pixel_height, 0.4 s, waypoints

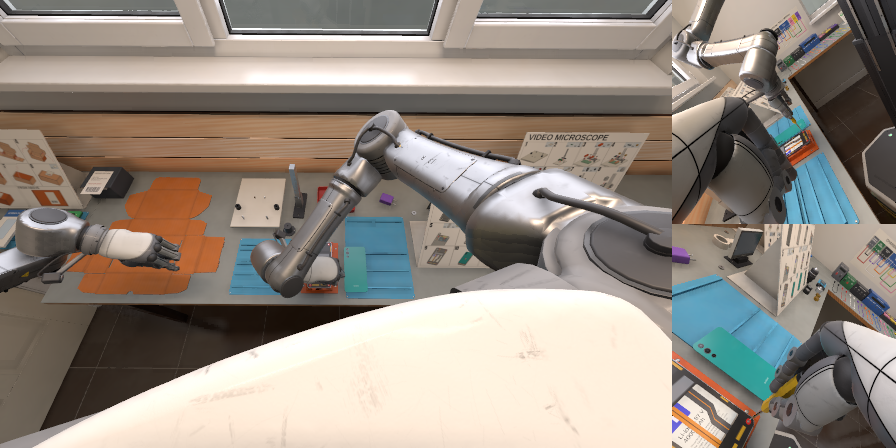R -23 714 232, 6 100 2, 99 -6 9, 4, tips 17 42 133, 26 62 135, 7 63 135, -11 36 73. L -407 596 217, 30 95 0, -95 30 0, 0, tips 23 -48 87, 19 -50 134, 6 -47 80, -11 -44 71. Base. Head -18 60. Camera 836, 0 87 50, 100 0 0

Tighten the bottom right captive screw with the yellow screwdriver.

R327275116500500500496t504519493i498491497m499490495r500500500 L173266240t500500500i499499500m500500500r500500500 B500500500 E501500
